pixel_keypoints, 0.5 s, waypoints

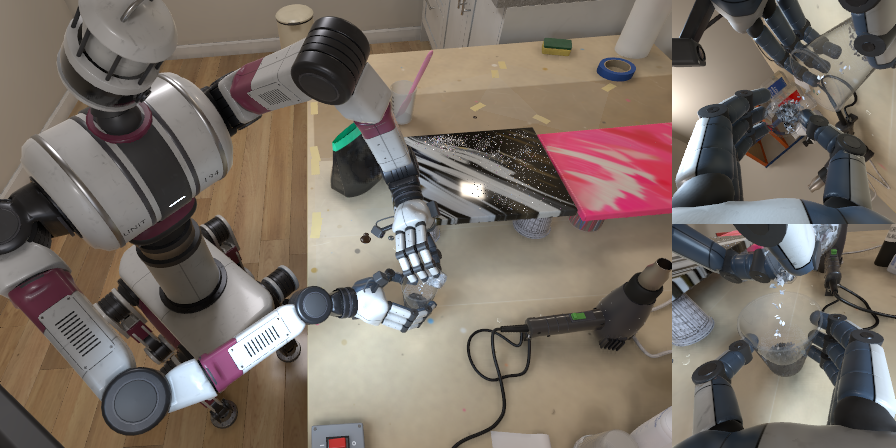R 168 150 904, 94 -2 35, 26 73 -64, 58, tips 0 -40 145, 23 37 147, 0 36 147, -23 35 147. L 180 95 838, 20 92 -33, 60 15 79, 35, tips 0 26 145, 23 -23 146, 0 -26 147, -23 -24 146. Camera 861, -6 -65 -76

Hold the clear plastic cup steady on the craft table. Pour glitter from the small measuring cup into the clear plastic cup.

R527613500574587495586625505t500504499i500498500m500498500r500499500 L576487500596572493587570507t500498499i500500500m500504499r500500500
